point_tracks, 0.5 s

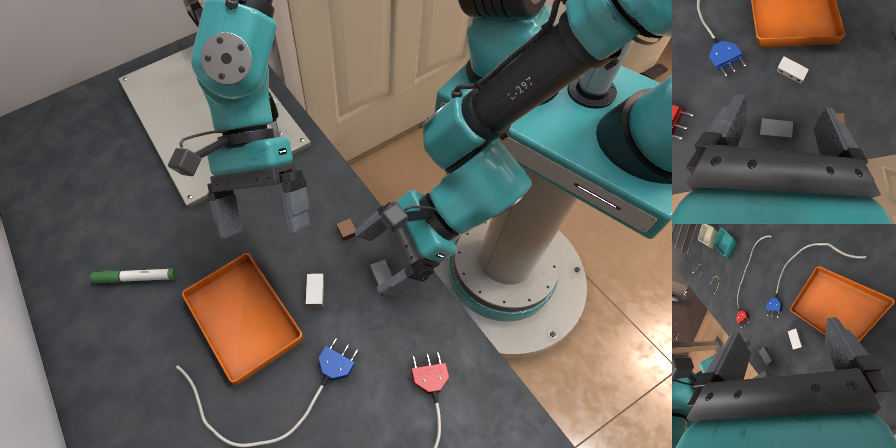R -94 -1 642, 16 97 18, -90 7 44, 94. L 63 51 722, -69 55 46, -31 -80 51, 85. Camera 720, -7 -51 -86
0: (243.8, 128.5, 0.620)
1: (300.3, 219.5, 0.617)
2: (226.2, 225.4, 0.667)
10: (444.6, 211.2, 0.667)
11: (366.3, 228.9, 0.749)
12: (391.7, 289.8, 0.696)

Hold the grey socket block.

0: (244.5, 128.4, 0.621)
1: (301.1, 219.3, 0.617)
2: (226.9, 225.3, 0.667)
10: (438.4, 230.2, 0.707)
11: (370.4, 260.0, 0.774)
12: (382.9, 289.1, 0.748)
